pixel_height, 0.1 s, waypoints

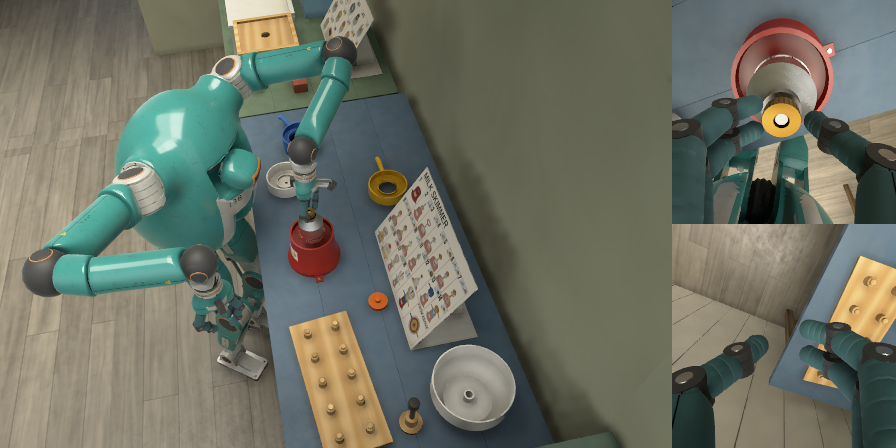R -302 1149 651, 0 100 1, 80 0 60, 24, tips 0 -21 145, 12 20 146, -12 20 146. L -127 1255 1060, -1 100 0, -19 -1 -98, 32, tips 0 25 146, 12 -24 147, -12 -24 147. Base. Camera 1470, -3 78 63, 100 4 0

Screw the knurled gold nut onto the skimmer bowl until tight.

R221321322499501500501t500500500i500501500m500500500 L308210215500422500501t500500500i500500500m500500499 B500500500
